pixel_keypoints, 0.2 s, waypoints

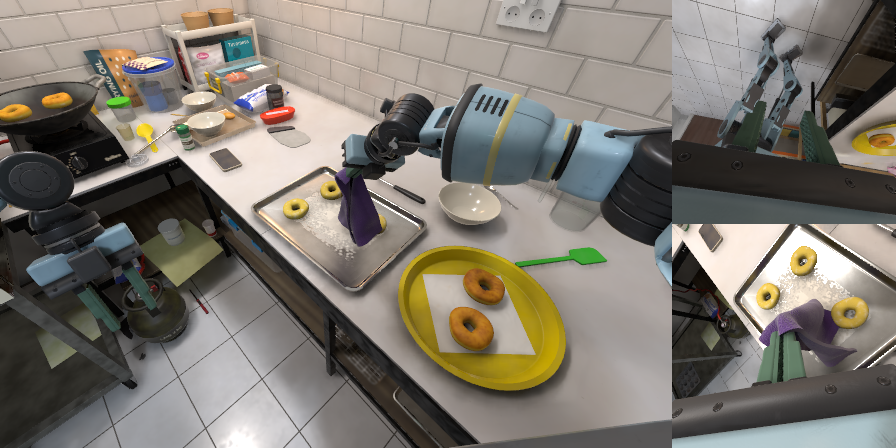R 37 -115 649, -35 18 92, 94 3 35, 2. L -308 131 441, 32 87 37, 73 -47 49, 41. Base. Head -6 45. Camera 1393, 0 -71 -70

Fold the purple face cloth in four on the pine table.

R551333423517390429523388428 L244527499317610500274647500 B499500500
